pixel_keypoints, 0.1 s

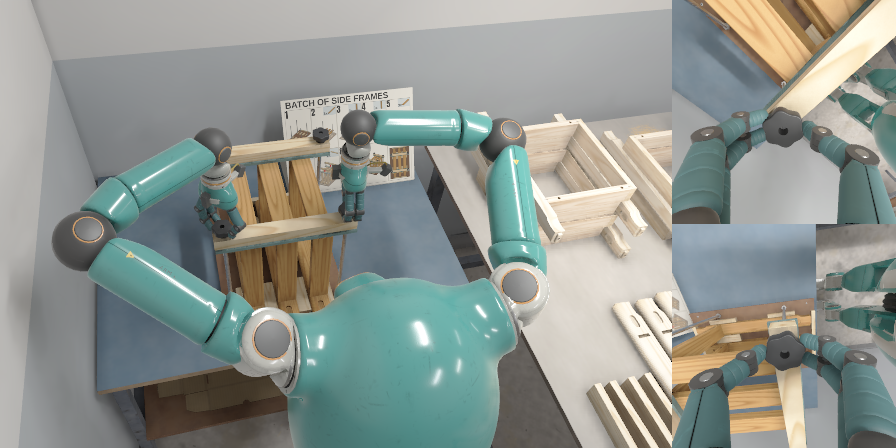R 29 -38 1328, -7 65 76, 18 75 -63, 35, tips 0 -27 145, 12 25 146, -12 26 146. L -247 7 1269, -7 65 76, 82 47 -32, 34, tips 0 27 145, 12 -25 146, -12 -25 146. Base. Camera 1360, 7 -65 -76

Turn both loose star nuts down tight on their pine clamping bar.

R516418500514466496508483503t500524491i500482494m500481494 L382445500389512499383494502t500477491i500518494m500518494 B500500500
